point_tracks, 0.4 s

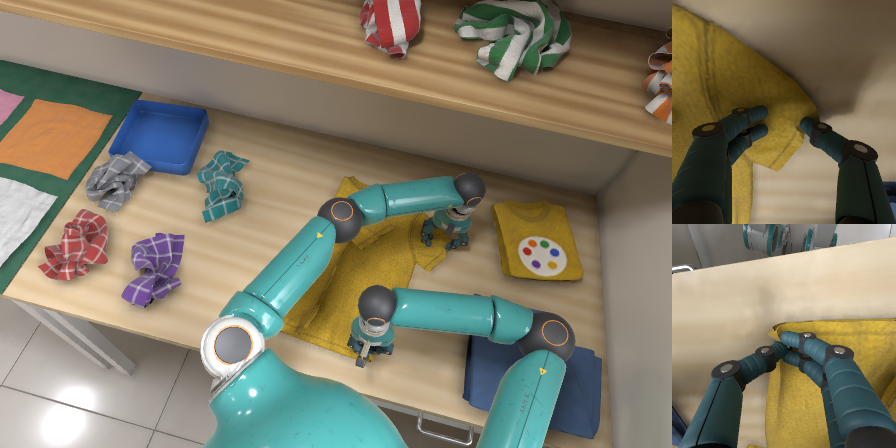R 74 280 1052, -1 56 83, -95 -26 17, 0, tips 0 -4 142, 12 5 144, -12 5 144. L 271 48 1224, -8 53 85, 94 33 -11, 35, tips 0 26 145, 12 -26 147, -12 -26 147. Base. Camera 1842, 6 -53 -84
0: (372.0, 327.7, 0.953)
1: (372.4, 349.4, 1.050)
2: (363.8, 346.6, 1.054)
3: (0.000, -0.004, 0.142)
4: (0.012, 0.005, 0.144)
5: (-0.012, 0.005, 0.144)
10: (452.3, 216.5, 1.122)
11: (449.0, 244.8, 1.221)
12: (428.7, 237.8, 1.227)
13: (0.000, 0.026, 0.145)
14: (0.012, -0.026, 0.147)
15: (-0.012, -0.026, 0.147)
base: (0.000, 0.000, 0.000)

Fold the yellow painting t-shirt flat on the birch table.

0: (372.1, 327.6, 0.953)
1: (372.5, 349.3, 1.050)
2: (363.9, 346.6, 1.054)
3: (0.000, 0.016, 0.129)
4: (0.012, -0.012, 0.136)
5: (-0.012, -0.012, 0.136)
10: (451.0, 217.2, 1.126)
11: (442.8, 243.7, 1.226)
12: (432.2, 240.0, 1.229)
13: (0.000, 0.010, 0.140)
14: (0.012, -0.012, 0.143)
15: (-0.012, -0.012, 0.143)
